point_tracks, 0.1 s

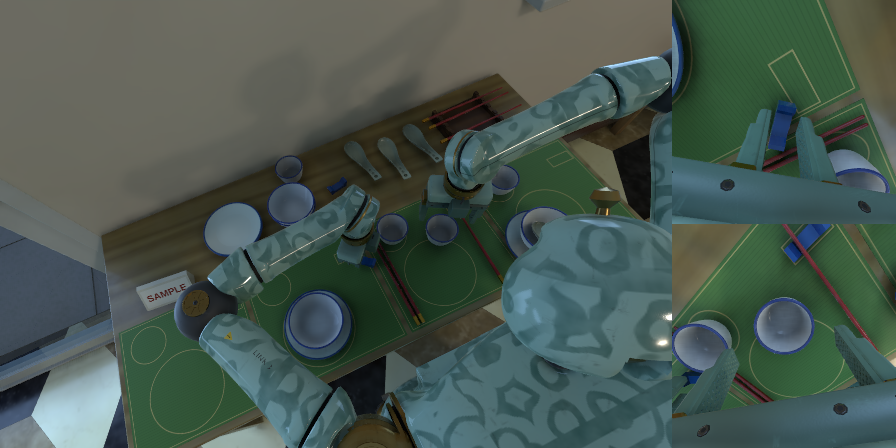R 239 -18 740, 8 44 90, 99 6 -12, 94. L 52 69 793, 9 44 89, 34 -86 39, 26. Base. Camera 784, -9 -44 -89
0: (460.0, 184.8, 0.632)
1: (419.3, 213.3, 0.747)
2: (474.1, 216.2, 0.733)
10: (355.4, 231.1, 0.686)
11: (360.6, 244.3, 0.802)
12: (354.3, 262.1, 0.784)
base: (0.000, 0.000, 0.000)

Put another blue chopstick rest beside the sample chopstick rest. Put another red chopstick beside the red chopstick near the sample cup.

0: (458.0, 188.6, 0.643)
1: (418.5, 216.1, 0.758)
2: (472.9, 218.8, 0.744)
10: (355.6, 234.5, 0.702)
11: (360.7, 246.9, 0.818)
12: (354.5, 264.4, 0.800)
